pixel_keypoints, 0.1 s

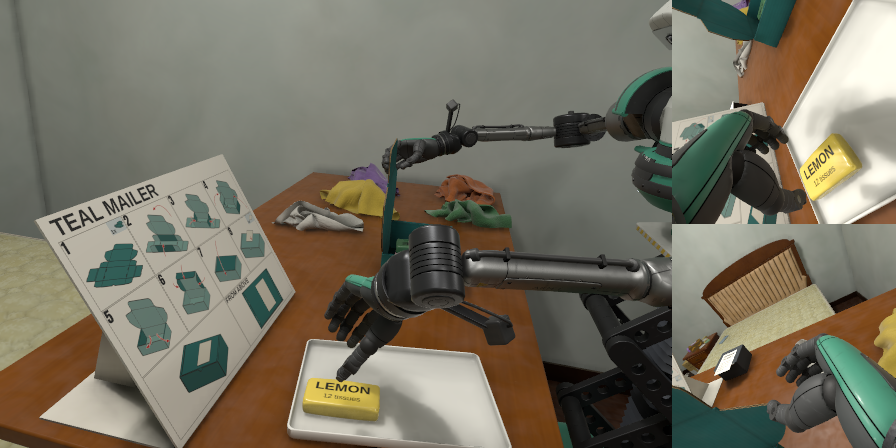R 154 -155 1207, -54 61 -58, -82 -23 53, 31, tips 15 24 124, 21 70 125, 4 70 125, -13 70 122, -27 72 110. L 16 168 610, -53 78 33, -11 31 -94, 61, tips 15 -9 125, 21 -85 126, 4 -85 125, -13 -86 121, -27 -88 109. Base. Camera 434, 5 -95 -32

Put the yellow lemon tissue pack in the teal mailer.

R579374500566411502551406498t500500500i500501500m500501500r500501500l500500500 L562599490505732484511673493i500501500m500500500r500500500l500501500 B500500500
